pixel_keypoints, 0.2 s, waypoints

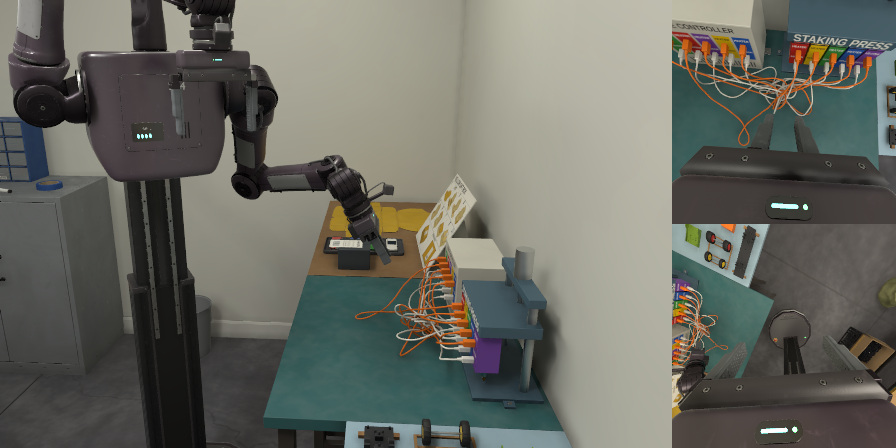R -200 -166 928, -1 96 29, -89 13 -44, 110. L 123 80 1365, 50 84 22, -7 29 -95, 30. Base. Camera 706, 0 -96 -29

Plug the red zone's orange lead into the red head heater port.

R377242500418350500342356500 L525485499547552500547541500 B500500500
